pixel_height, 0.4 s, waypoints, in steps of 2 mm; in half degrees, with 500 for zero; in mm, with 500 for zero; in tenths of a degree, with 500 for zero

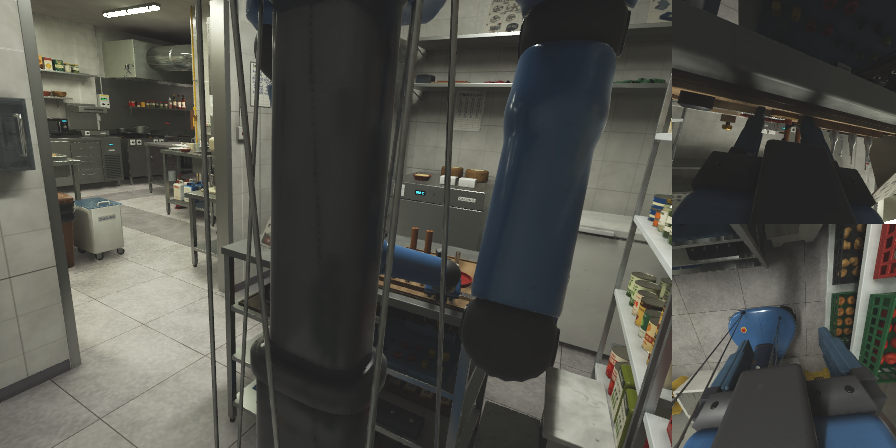R 375 369 673, 8 99 13, 90 -1 -44, 94. L 345 496 1074, 22 60 77, -96 0 28, 52. Base. Camera 1383, 1 26 96, 100 -5 0

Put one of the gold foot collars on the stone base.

R517324507 L439293444500500500460
